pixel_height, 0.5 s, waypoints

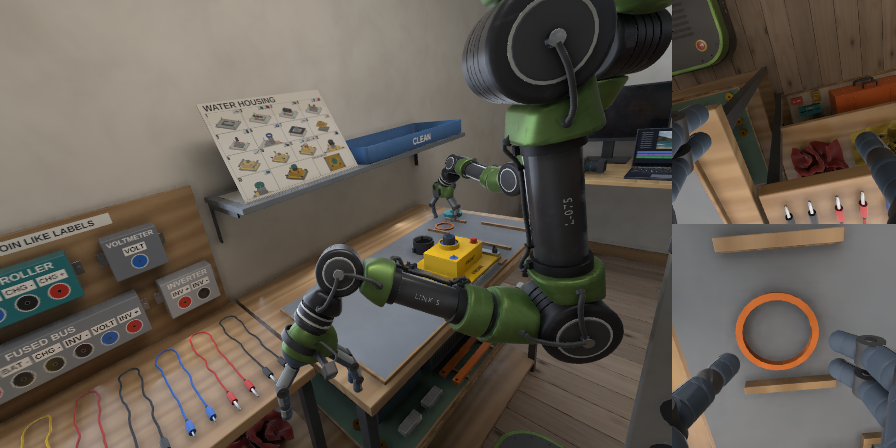R 395 517 1298, 1 100 -3, 67 -3 -74, 66, tips 0 -42 146, 12 41 147, -12 41 147. L -98 461 410, 0 100 -1, -92 -1 -38, 109, tips 0 64 146, 12 -63 147, -12 -63 147. Base. Camera 586, -5 35 94, 99 16 0

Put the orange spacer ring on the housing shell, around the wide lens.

R443222033502502500501t500500500i500500500m500500500 L321394124500500500501t500500500i500500501m500500500 B500500500
